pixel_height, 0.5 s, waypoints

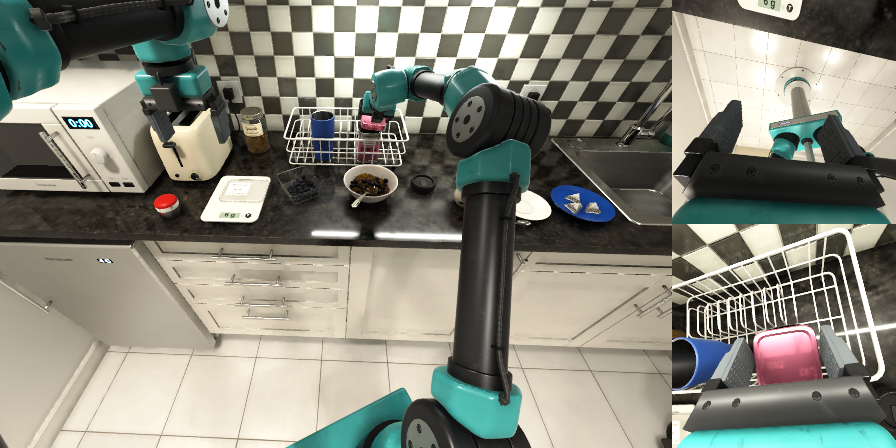R 124 406 902, -5 69 72, 99 11 -4, 81. L -254 246 475, 0 100 0, 100 0 -4, 94. Camera 593, 0 71 70, 100 0 0

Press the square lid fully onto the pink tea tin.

R372118168502500502490 L194131347
